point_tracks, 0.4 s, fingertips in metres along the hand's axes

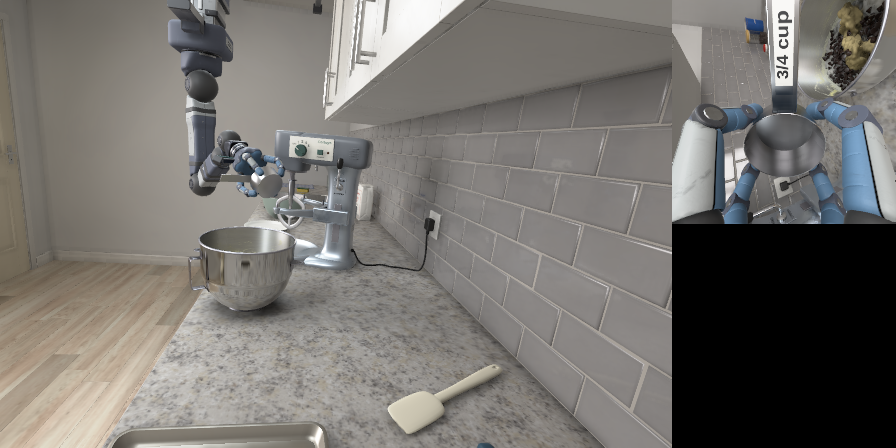R -190 -114 929, 58 59 -56, 25 53 81, 71, tips 0 -43 146, 44 0 147, 0 44 147, -43 1 146. Base. Camera 396, 9 -97 -22
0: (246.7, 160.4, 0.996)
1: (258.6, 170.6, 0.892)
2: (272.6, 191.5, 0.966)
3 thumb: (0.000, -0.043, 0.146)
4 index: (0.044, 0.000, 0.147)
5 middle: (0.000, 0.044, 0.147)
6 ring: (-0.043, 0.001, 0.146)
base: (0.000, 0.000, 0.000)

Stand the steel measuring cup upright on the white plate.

0: (246.7, 160.4, 0.997)
1: (259.7, 172.4, 0.898)
2: (271.4, 189.9, 0.960)
3 thumb: (0.000, -0.027, 0.142)
4 index: (0.021, 0.000, 0.140)
5 middle: (0.000, 0.020, 0.140)
6 ring: (-0.020, 0.000, 0.140)
base: (-0.093, -0.064, 0.000)
